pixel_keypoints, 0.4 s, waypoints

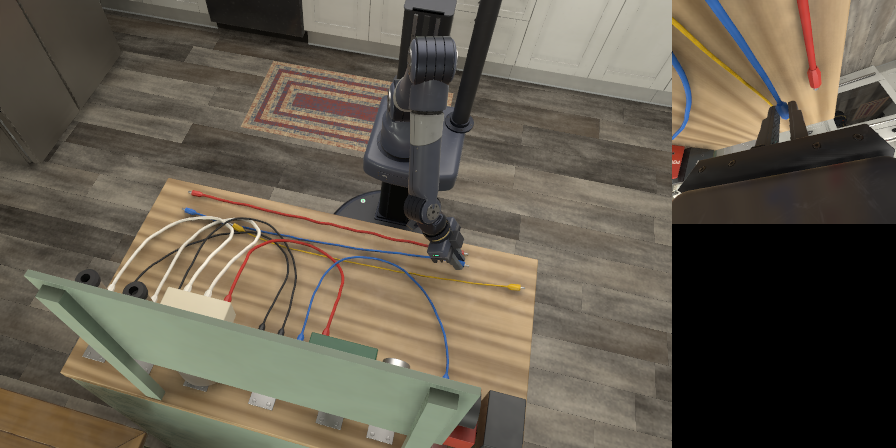R 322 99 1409, 52 62 59, 36 -79 50, 16. Base. Camera 1288, -1 -54 -84

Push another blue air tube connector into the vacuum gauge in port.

R627440404641502406645492400 B500500500
